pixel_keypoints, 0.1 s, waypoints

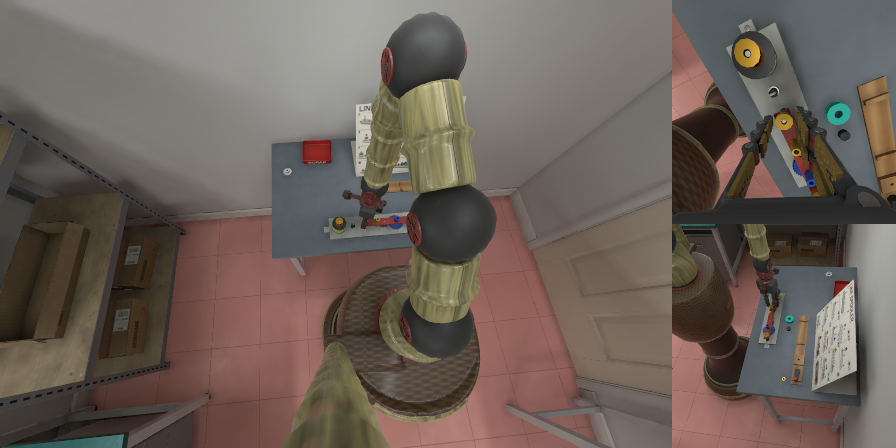R 112 -15 1031, 0 36 93, 27 -90 35, 35. Camera 1030, 0 -36 -93

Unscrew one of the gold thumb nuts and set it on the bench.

R531473500523502499531483501
